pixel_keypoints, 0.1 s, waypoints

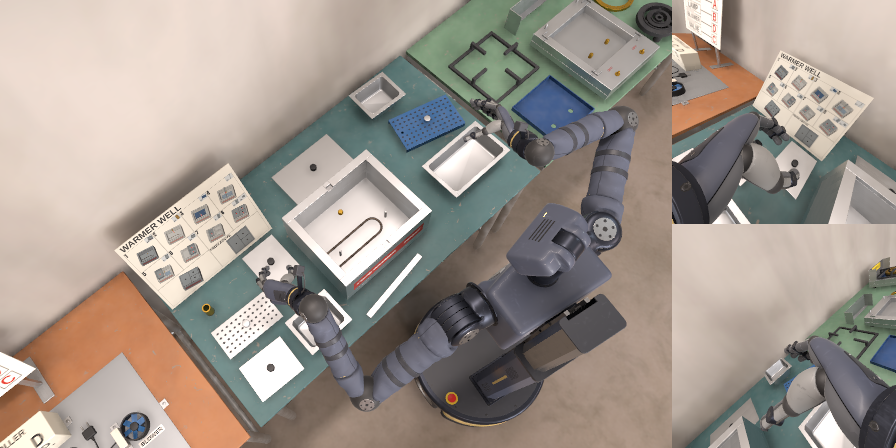R 380 -292 1547, -84 -3 55, 24 -92 31, 96, tips 15 -12 123, 21 106 124, 4 106 125, -13 107 122, -28 104 102. L -164 131 1566, -1 -44 90, 99 -15 -7, 47, tips 15 -17 124, 23 -78 125, 6 -79 125, -10 -40 65, -22 -39 59. Base. Camera 1737, -5 -38 -92

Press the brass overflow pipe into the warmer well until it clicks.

R676339500 L412620528429583527404589526t500503500i500499500m500500501r500500501l500500501
